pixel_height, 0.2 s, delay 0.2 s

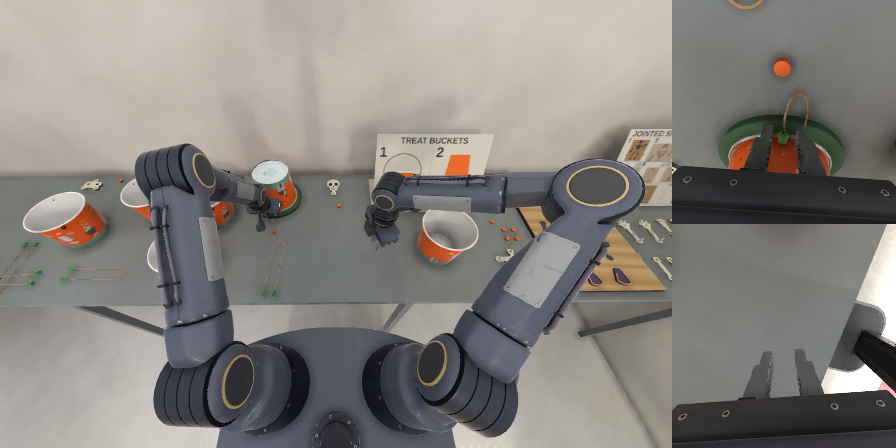R 123 618 371, 0 100 0, 34 0 -94, 25. L -253 736 576, 1 92 40, -100 1 -1, 26. Base. Head 0 54. Camera 778, 0 82 58, 100 0 0

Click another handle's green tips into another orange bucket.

R347255131500465500500 L265214073498518506500 B500500500 E500500
